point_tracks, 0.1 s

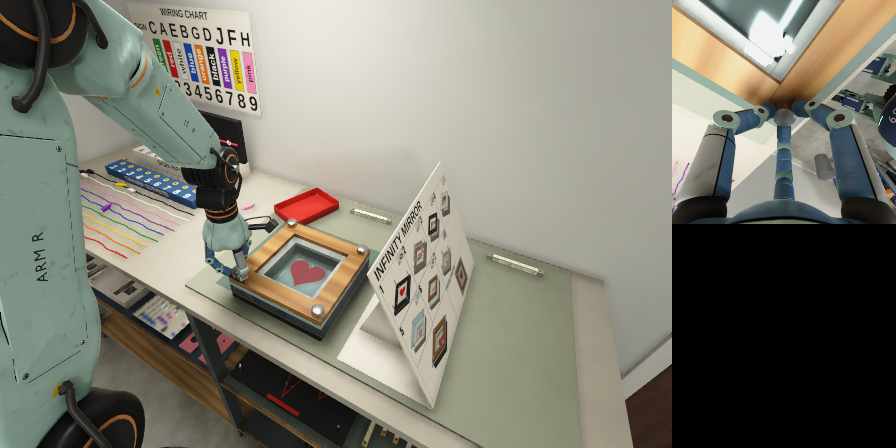R -221 101 699, -2 80 60, -37 56 -75, 20, tips 0 -19 147, 18 8 147, -13 8 145. Base. Camera 1445, 3 -79 -61
0: (224.7, 225.8, 0.626)
1: (240.2, 262.9, 0.714)
2: (229.4, 274.8, 0.684)
3: (0.000, -0.019, 0.147)
4: (0.018, 0.008, 0.147)
5: (-0.013, 0.008, 0.145)
base: (0.000, 0.000, 0.000)

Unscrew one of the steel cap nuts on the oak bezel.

0: (224.7, 225.6, 0.625)
1: (238.0, 265.0, 0.707)
2: (231.7, 272.5, 0.688)
3: (0.000, -0.003, 0.139)
4: (0.000, -0.004, 0.136)
5: (0.004, 0.000, 0.136)
